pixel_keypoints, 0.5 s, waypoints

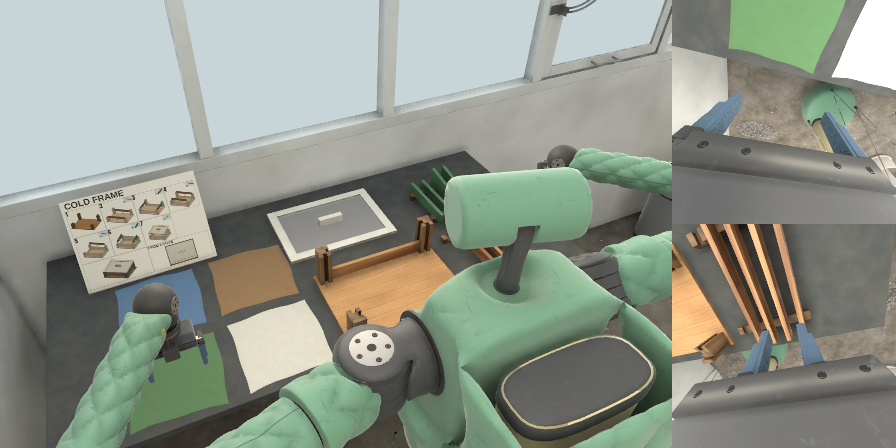R 623 -23 1642, -13 77 62, 94 -11 32, 36. L -358 324 1200, 3 77 63, 92 -27 28, 110. Base. Camera 1235, -3 -77 -63

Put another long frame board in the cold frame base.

R680448517661497514676493514 L330660500 B500500500
